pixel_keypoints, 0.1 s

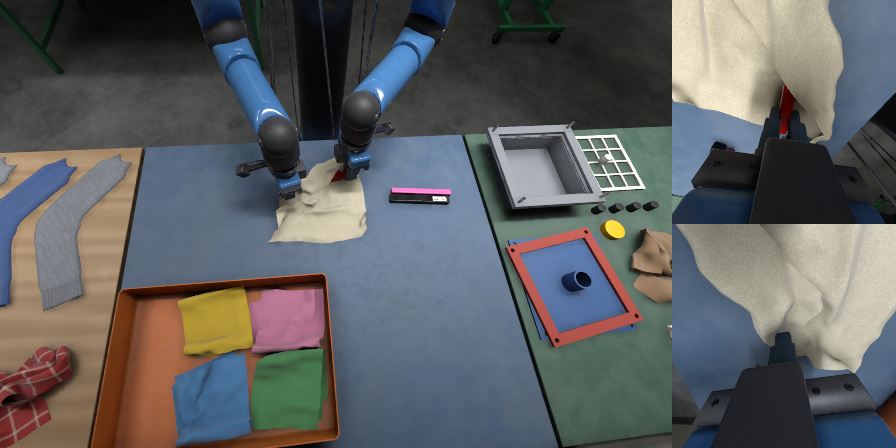R -121 -78 775, -6 38 92, 36 87 -34, 0. L 38 -138 803, -5 39 92, -29 -89 36, 15. Base. Camera 704, 6 -39 -92

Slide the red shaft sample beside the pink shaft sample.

R448415502451449501454458501 L522377502515414500518426503
